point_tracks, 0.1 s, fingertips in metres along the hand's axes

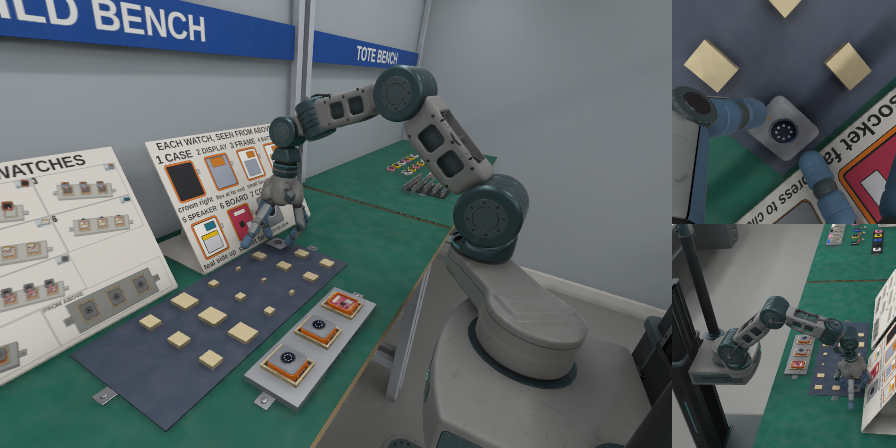R -147 30 892, -15 93 34, -87 -28 41, 43, tips 0 -31 157, 124 0 138, 0 31 158, -124 0 138. Base. Camera 1253, 9 -90 -42
0: (282.1, 189.7, 0.852)
1: (287.6, 238.3, 0.879)
2: (268.0, 231.0, 0.905)
3 thumb: (0.000, -0.031, 0.157)
4 index: (0.124, 0.000, 0.138)
5 middle: (0.000, 0.031, 0.158)
6 ring: (-0.124, 0.000, 0.138)
base: (0.000, 0.000, 0.000)

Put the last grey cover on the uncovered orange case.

0: (282.1, 191.2, 0.854)
1: (287.6, 239.8, 0.881)
2: (268.0, 232.4, 0.907)
4 index: (0.125, 0.000, 0.138)
6 ring: (-0.125, 0.000, 0.138)
